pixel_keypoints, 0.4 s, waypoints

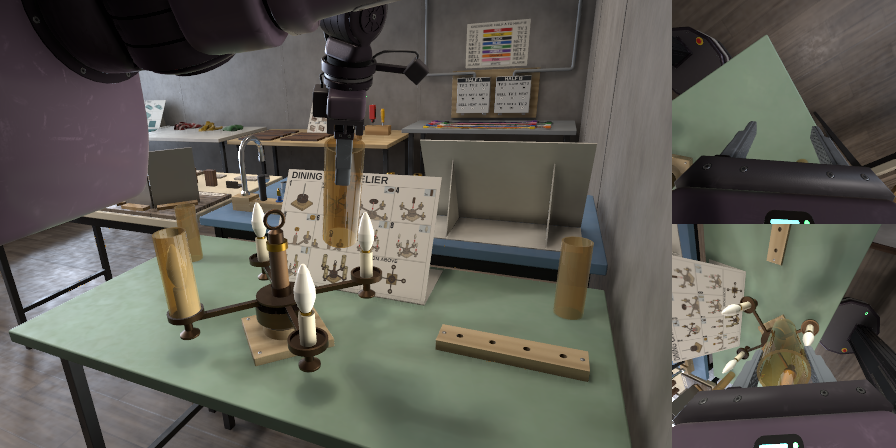R 11 -86 660, -4 81 59, -5 58 -81, 57. L -633 -38 1079, 5 94 33, -49 -27 83, 77. Base. Camera 1308, -5 -94 -33

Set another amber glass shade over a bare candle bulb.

R455272519463395482458413474 L223401501 B500500500
